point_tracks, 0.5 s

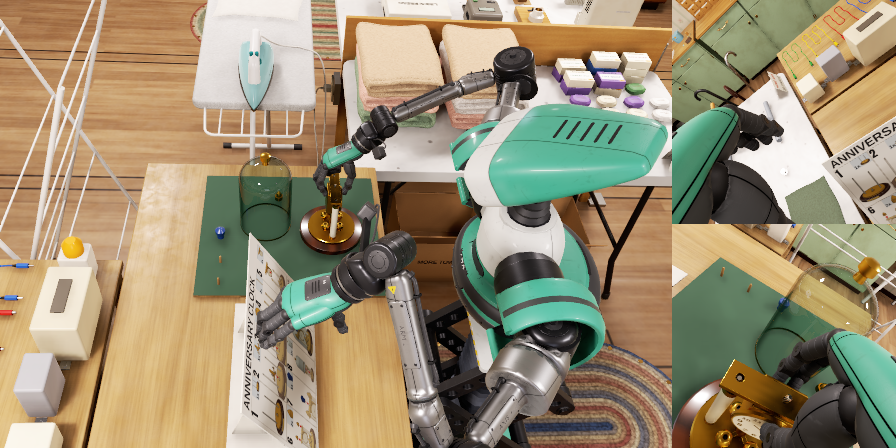R -3 -87 1672, -8 78 62, -100 -3 -9, 33, tips 15 23 124, 24 71 125, 6 71 125, -10 42 56, -22 42 51. L -49 158 1001, -8 67 73, 100 2 8, 96, tips 15 12 123, 21 -106 124, 4 -106 125, -13 -107 122, -28 -104 102. Base. Camera 1336, 7 -68 -73
0: (337.5, 148.8, 1.598)
1: (344.0, 189.2, 1.674)
2: (323.3, 188.5, 1.670)
3: (0.015, 0.023, 0.124)
4: (0.024, 0.071, 0.125)
5: (0.006, 0.071, 0.125)
6: (-0.010, 0.042, 0.056)
7: (-0.022, 0.042, 0.051)
10: (306.8, 278.0, 0.913)
11: (341.0, 326.3, 1.006)
12: (265.1, 325.8, 0.996)
13: (0.015, 0.012, 0.123)
14: (0.021, -0.106, 0.124)
15: (0.004, -0.106, 0.125)
16: (-0.013, -0.107, 0.122)
17: (-0.028, -0.104, 0.102)
base: (0.000, 0.000, 0.000)

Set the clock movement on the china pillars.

0: (337.2, 151.3, 1.603)
1: (340.8, 191.4, 1.679)
2: (325.8, 190.8, 1.675)
3: (0.015, 0.036, 0.122)
4: (0.023, 0.064, 0.124)
5: (0.006, 0.066, 0.124)
6: (-0.011, 0.042, 0.056)
10: (306.8, 277.8, 0.913)
11: (341.1, 326.2, 1.006)
12: (265.2, 325.7, 0.996)
